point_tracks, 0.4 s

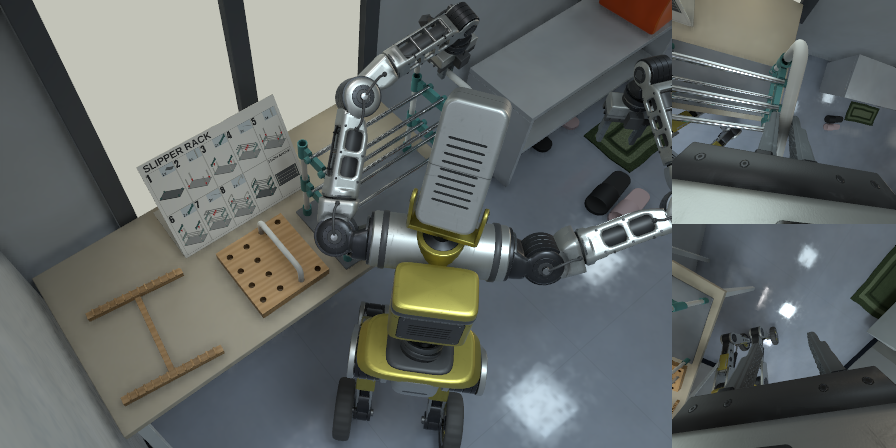R 656 -203 1502, 0 53 85, 99 12 -7, 64. L 273 -383 1605, -1 31 95, 78 -59 20, 15. Base. Camera 1573, 0 -53 -85
0: (635.6, 100.5, 1.401)
1: (597.0, 134.2, 1.505)
2: (633.5, 138.1, 1.499)
10: (453.1, 42.5, 1.491)
11: (449.5, 66.3, 1.608)
12: (439.1, 73.8, 1.601)
base: (0.000, 0.000, 0.000)

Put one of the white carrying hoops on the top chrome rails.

10: (453.0, 49.3, 1.509)
11: (447.1, 74.4, 1.625)
12: (441.2, 78.7, 1.620)
